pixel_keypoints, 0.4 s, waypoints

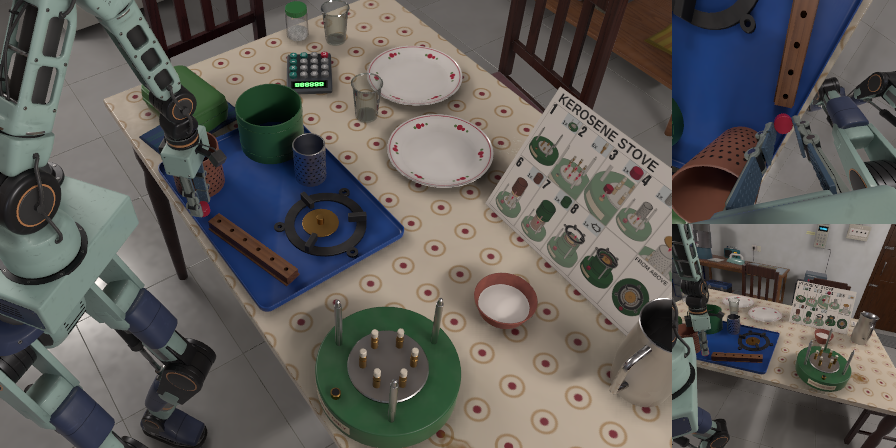R -293 -49 1538, 3 64 77, -23 75 -62, 31. Base. Camera 1958, -2 -65 -76

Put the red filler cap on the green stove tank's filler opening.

R358402464369451466367475467 B500500500
